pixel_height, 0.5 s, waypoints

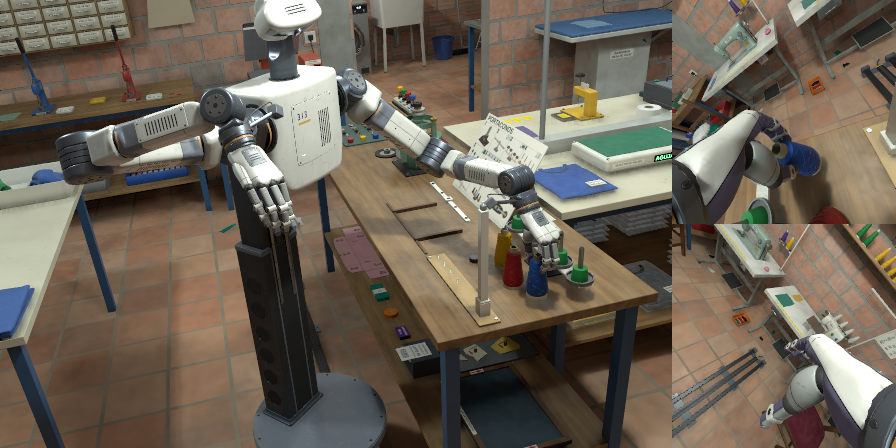R -170 500 1084, 0 100 0, 59 0 -81, 96, tips 15 -12 123, 21 106 124, 4 106 125, -13 107 122, -28 104 102. L 439 853 1409, 0 100 0, -47 0 88, 32, tips 15 -22 125, 24 -70 125, 7 -69 125, -10 -40 58, -21 -41 53. Base. Camera 976, -4 44 90, 100 10 0

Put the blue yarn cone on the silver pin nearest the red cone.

R272215475t500500500 L539254145499499500485t503472491i498515496m499514494r499499499l500499498 B500500500
